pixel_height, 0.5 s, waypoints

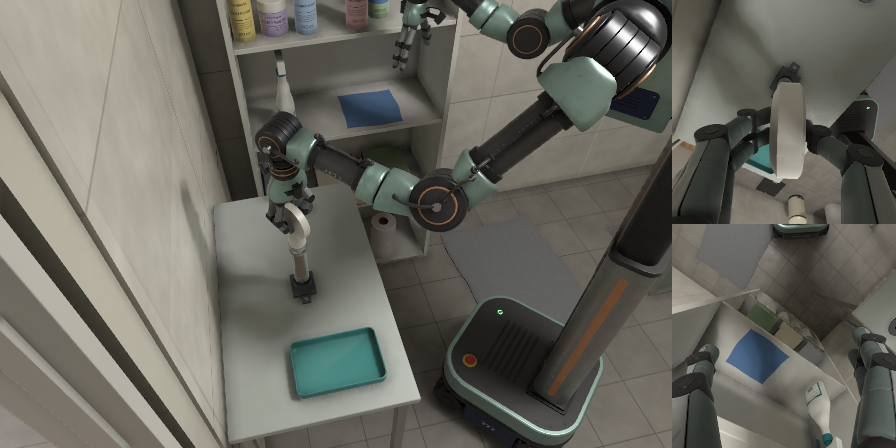R 187 737 1291, 0 100 0, -60 0 -80, 126, tips 0 -75 146, 12 74 147, -12 74 147. L -126 822 747, 0 100 0, 75 0 67, 18, tips 0 20 144, 12 -15 146, -12 -15 146. Base. Camera 1069, -3 74 67, 100 4 0

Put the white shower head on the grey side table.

R413051332500500500500 L290209279501503500485t500478490i500519491m500520492 B500500500
